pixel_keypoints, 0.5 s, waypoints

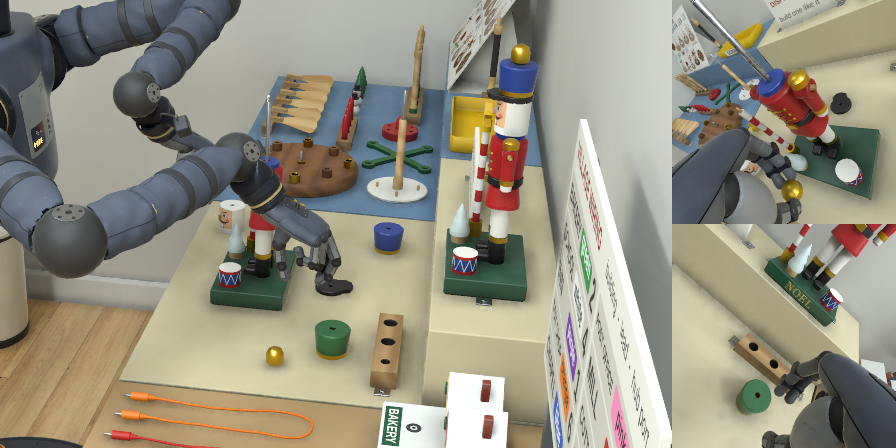R -51 78 1737, -5 90 42, 100 6 1, 37, tips 16 21 125, 24 73 126, 7 73 125, -10 40 66, -21 39 60. L -235 -46 1893, -5 91 42, -75 24 -61, 17, tips 15 -30 124, 23 -63 126, 6 -61 126, -10 -42 58, -22 -41 53. Base. Camera 953, 5 -90 -42

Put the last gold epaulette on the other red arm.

R470468500447570500487575500t500500500i500500500m500500500r500500500l500500500 L399278507392379510405378503t501491498i499503499m500503498r500500500l500500500 B500500500
